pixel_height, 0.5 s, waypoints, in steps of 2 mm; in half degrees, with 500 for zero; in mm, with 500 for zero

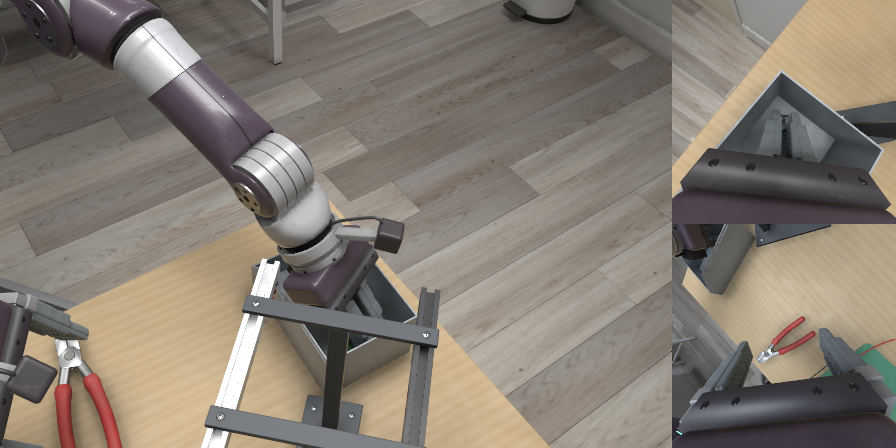R -213 547 269, 32 91 26, -4 29 -96, 94. L 70 660 401, 49 83 -27, -50 1 -87, 13. Camera 1481, 4 76 65, 100 -5 0

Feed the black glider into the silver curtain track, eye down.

R054392467500500500500 L361308428495505489494
